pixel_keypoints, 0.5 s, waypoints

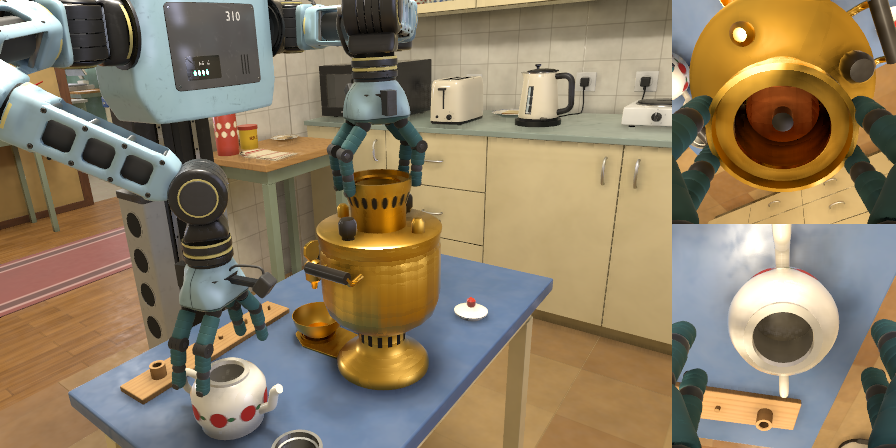R -148 169 672, 5 94 33, -43 32 -85, 112, tips 18 -64 131, 19 64 131, -19 64 131, -19 -64 131. L 59 -63 716, 6 94 33, 93 -17 31, 83, tips 19 49 131, 19 -51 131, -19 -50 131, -19 48 132. Base. Camera 476, -6 -94 -33

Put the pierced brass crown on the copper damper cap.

R375566500t500500499i500500500m500500500r500500500 L538300500579423505501440496t500512500i500490500m500490500r500511500 B500500500
